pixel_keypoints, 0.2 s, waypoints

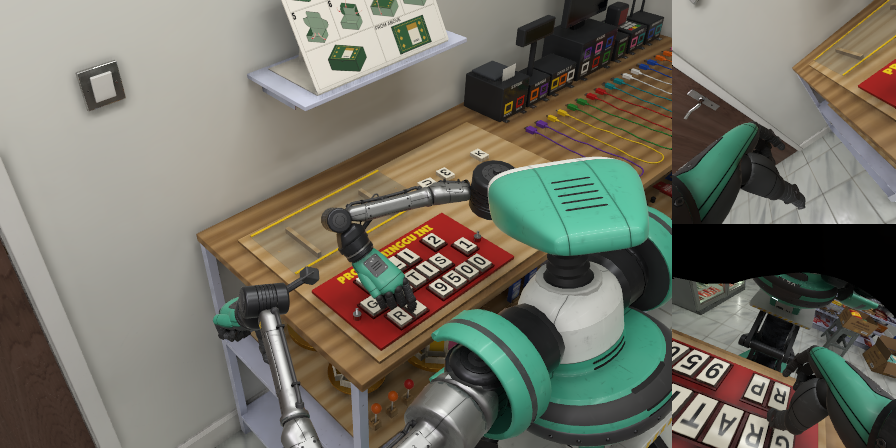R 132 155 1394, 31 64 70, 59 45 -67, 34, tips 15 13 124, 15 80 125, 6 43 71, -10 40 63, -21 39 57. L -151 215 1227, 7 78 63, 63 45 -63, 48, tips 15 -2 126, 15 -86 127, 6 -44 73, -10 -40 65, -21 -39 59. Base. Camera 1898, -5 -79 -62

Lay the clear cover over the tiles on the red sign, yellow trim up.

R546525522555568522571597509t500487500i500513500m500500502r500500501l500500501 L406581534430665532408632536t500506498i500492499m500500501r500500501l500500500 B500500500
